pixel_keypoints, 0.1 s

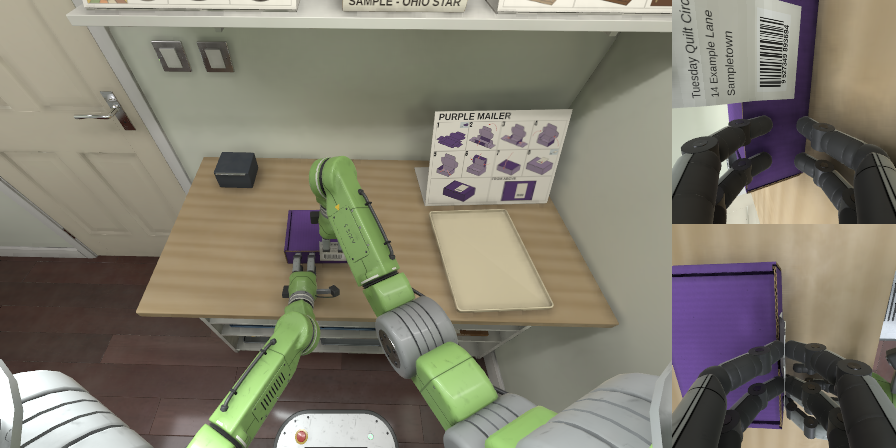R -5 50 779, 0 54 84, 1 84 -54, 0, tips 18 -5 146, 18 7 146, -18 6 147, -18 -6 147. L -84 112 842, -1 -46 89, 1 89 46, 20, tips 19 18 147, 18 -18 147, -18 -19 147, -18 18 147. Base. Head 0 53. Camera 780, 0 -60 -80

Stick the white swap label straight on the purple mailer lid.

R497500485497528493497538495t500505497i500493497m500489495r500510496 L466599500470568502469547497i500500500m500500500r500500500 B500500500
